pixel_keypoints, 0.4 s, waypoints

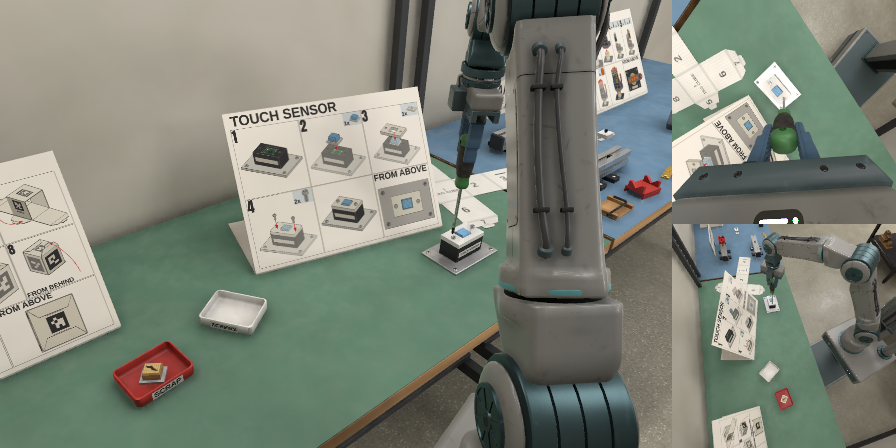R 230 -129 947, -5 84 54, 6 54 -84, 31. Base. Camera 636, 2 -84 -54

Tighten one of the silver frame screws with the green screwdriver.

R641288501616384488640394511 B500500500
